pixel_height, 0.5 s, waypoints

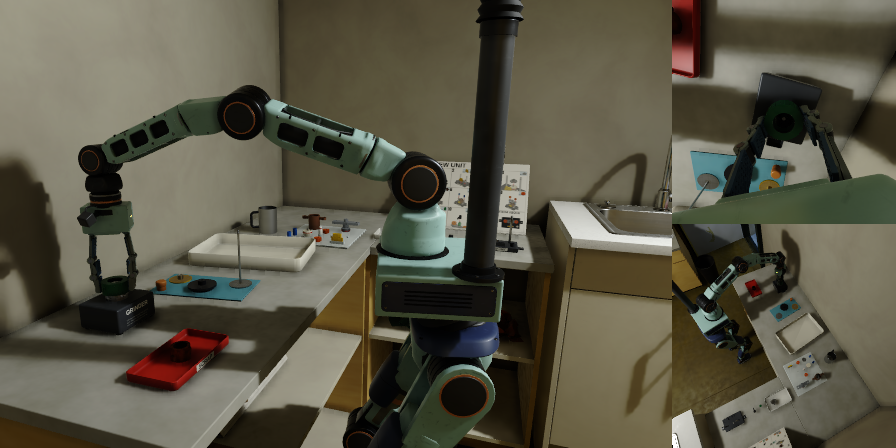R -506 394 1011, 0 100 -1, -98 0 -21, 56. Camera 494, 0 24 97, 100 -1 0

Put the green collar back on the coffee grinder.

R114283096501636498485
